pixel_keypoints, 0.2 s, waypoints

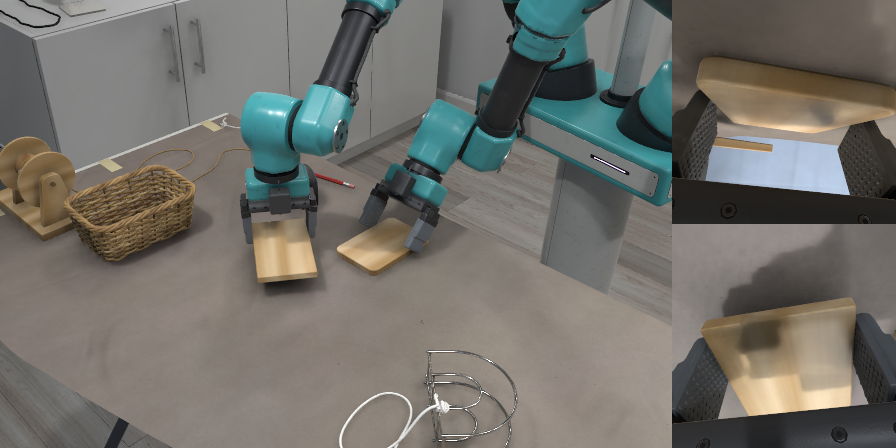R -91 7 1200, 1 83 55, 99 -9 13, 89. L 91 12 1225, -46 88 3, 70 39 -60, 89. Camera 709, 0 -83 -55

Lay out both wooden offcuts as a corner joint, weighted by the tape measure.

R443414492417519488474503497 L588413500576527503533492497
